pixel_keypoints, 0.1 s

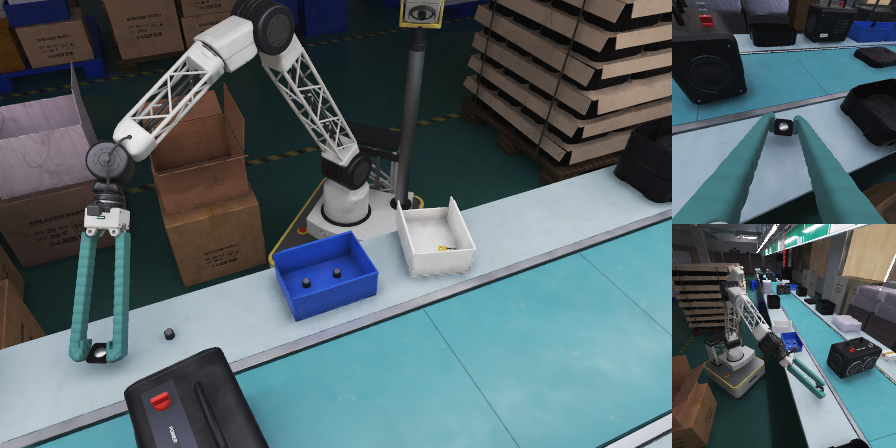R -514 273 1049, -2 99 -10, -100 -2 3, 48. Camera 972, -1 -74 -67

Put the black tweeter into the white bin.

R266600497275685497250683496
